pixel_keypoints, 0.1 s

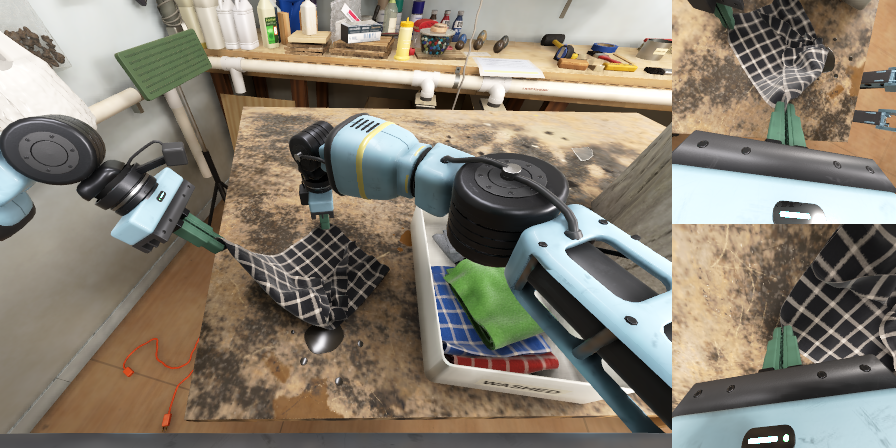R -27 -3 614, 5 67 74, 6 74 -67, 2. L -199 32 417, 53 56 64, 5 73 -68, 2. Base. Head 0 47. Camera 481, 0 -68 -73

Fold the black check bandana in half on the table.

R485425449490482457490489465 L296441452373519474376508467 B500500500 E500501
